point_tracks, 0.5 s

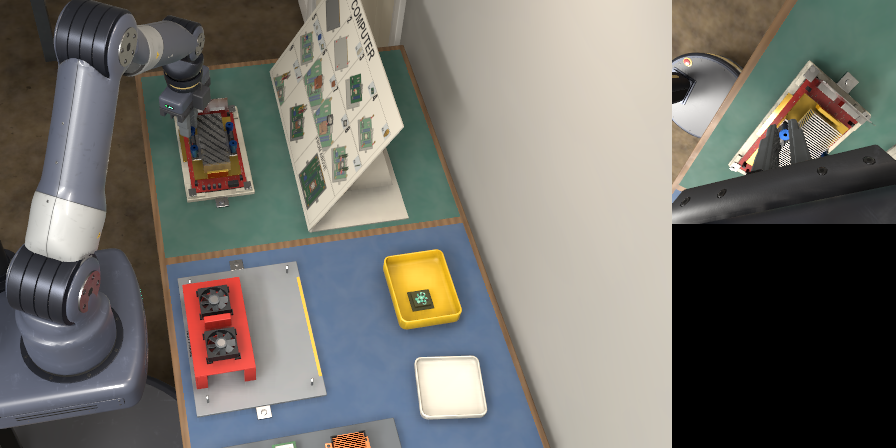R -283 -187 1853, -6 60 80, 39 -72 57, 14. Base. Camera 2269, 6 -59 -80
0: (183.2, 80.6, 1.757)
1: (183.1, 131.4, 1.844)
2: (191.7, 119.4, 1.863)
base: (0.000, 0.000, 0.000)

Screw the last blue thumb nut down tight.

0: (186.0, 79.5, 1.759)
1: (182.1, 124.5, 1.854)
2: (197.6, 124.1, 1.857)
